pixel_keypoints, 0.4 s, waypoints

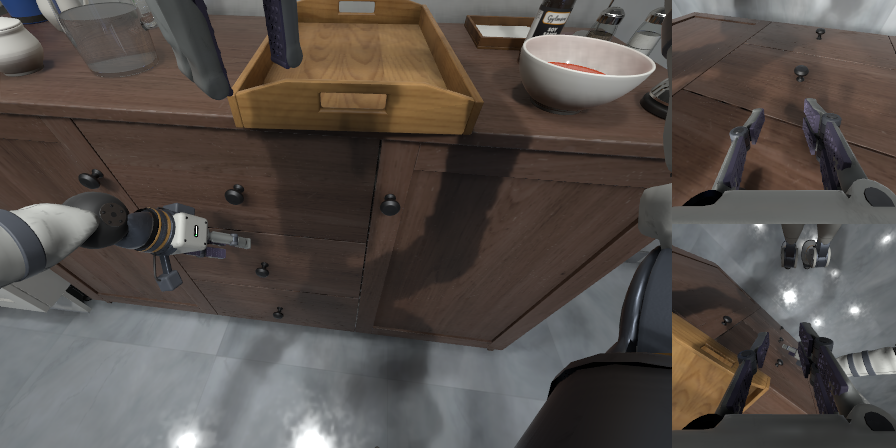R -51 -99 152, 3 68 73, -79 46 -40, 38. L -206 41 555, 37 20 91, -93 15 34, 50. Camera 1064, 0 -66 -76

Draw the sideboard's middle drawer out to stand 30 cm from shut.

R339064999454323734377363767 L350536562385548550413543552
